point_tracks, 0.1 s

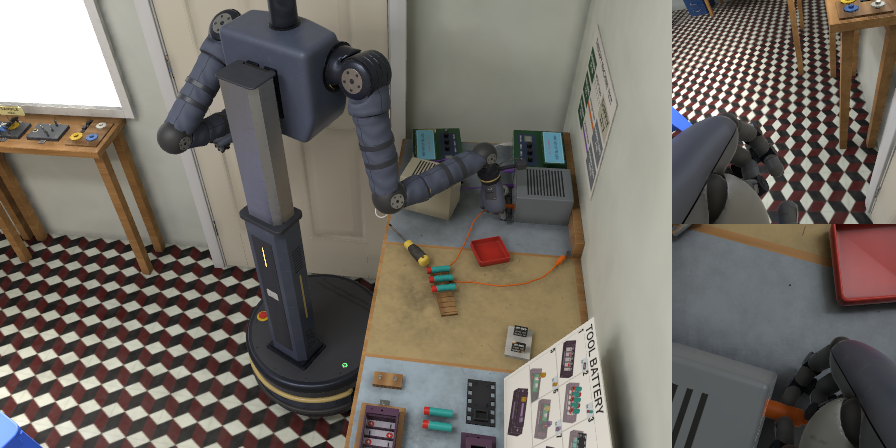R 522 -51 1871, 58 20 79, -17 98 -12, 1, tips 16 35 106, 18 58 108, 7 45 62, -10 43 56, -22 42 51. L -374 -275 2127, -1 38 92, 98 -18 9, 11, tips 17 -28 106, 18 -66 108, 7 -43 74, -10 -40 66, -21 -39 60. Base. Camera 1311, -7 -73 -68
0: (493.0, 196.8, 1.776)
1: (508.5, 202.6, 1.872)
2: (507.5, 209.3, 1.869)
3: (0.016, 0.035, 0.106)
4: (0.018, 0.058, 0.108)
5: (0.007, 0.045, 0.062)
6: (-0.010, 0.043, 0.056)
7: (-0.022, 0.042, 0.051)
10: (220.6, 124.5, 2.016)
11: (230.6, 142.2, 2.129)
12: (221.5, 143.7, 2.126)
13: (0.017, -0.028, 0.106)
14: (0.018, -0.066, 0.108)
15: (0.007, -0.043, 0.074)
16: (-0.010, -0.040, 0.066)
17: (-0.021, -0.039, 0.060)
base: (0.000, 0.000, 0.000)

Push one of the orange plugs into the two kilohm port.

0: (492.2, 196.8, 1.776)
1: (507.6, 202.8, 1.872)
2: (506.7, 209.2, 1.870)
3: (0.019, 0.053, 0.095)
4: (0.022, 0.040, 0.097)
6: (-0.010, 0.043, 0.055)
7: (-0.022, 0.042, 0.050)
10: (220.5, 124.5, 2.016)
11: (230.6, 142.1, 2.129)
12: (221.4, 143.7, 2.126)
14: (0.017, -0.066, 0.107)
15: (0.007, -0.044, 0.074)
17: (-0.021, -0.039, 0.059)
